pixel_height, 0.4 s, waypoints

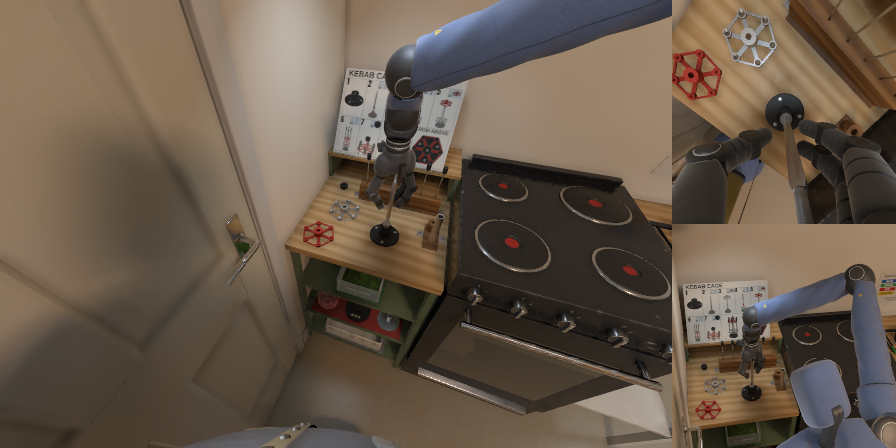R 156 499 584, 3 100 2, 95 -3 31, 32, tips 0 -27 176, 15 28 178, -15 28 178. Base. Camera 655, 0 71 70, 100 0 0

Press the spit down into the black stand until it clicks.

R389204140499500501498t500500500i500499500m500498500 B500500500
